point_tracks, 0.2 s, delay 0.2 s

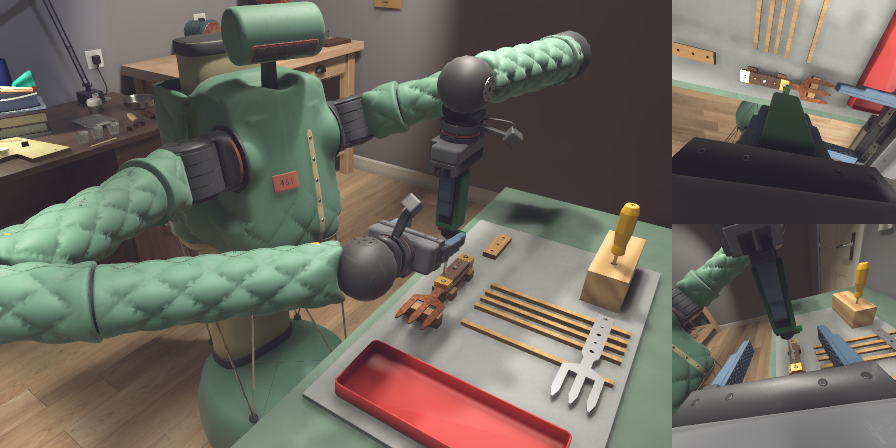R 163 12 860, 59 -24 77, 80 29 -53, 90. L 206 -37 899, 1 87 49, -60 39 -70, 42. Camera 625, 0 -87 -49
0: (395.6, 249.9, 0.768)
1: (402.7, 220.9, 0.889)
2: (461.1, 239.9, 0.831)
10: (458.5, 137.4, 0.841)
11: (443.1, 208.6, 0.878)
12: (458.4, 195.8, 0.921)

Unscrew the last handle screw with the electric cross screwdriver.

0: (395.6, 249.9, 0.768)
1: (402.7, 221.0, 0.890)
2: (461.1, 240.1, 0.832)
10: (457.5, 146.6, 0.848)
11: (443.5, 215.7, 0.889)
12: (456.3, 204.7, 0.925)
